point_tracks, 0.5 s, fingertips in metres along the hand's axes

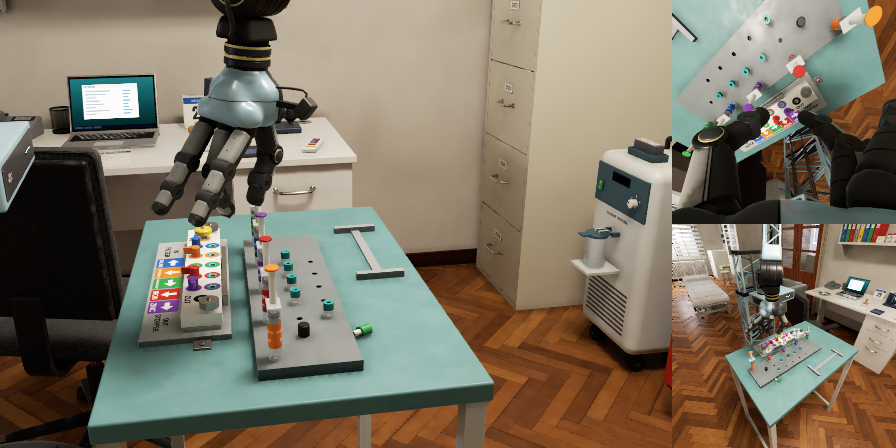R -130 -39 936, -9 93 36, -50 27 -82, 38, tips 0 -32 176, 30 124 157, 0 30 178, -30 123 159. Camera 466, -1 -94 -34
0: (244.2, 108.4, 0.893)
1: (253.2, 190.0, 0.960)
2: (227.1, 200.0, 0.912)
3 thumb: (0.000, -0.032, 0.176)
4 index: (0.030, 0.124, 0.157)
5 middle: (0.000, 0.030, 0.178)
6 ring: (-0.030, 0.123, 0.159)

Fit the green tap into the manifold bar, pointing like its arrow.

0: (303.3, 120.5, 0.877)
1: (301.4, 203.0, 0.943)
2: (301.8, 216.3, 0.887)
6 ring: (-0.030, 0.126, 0.156)
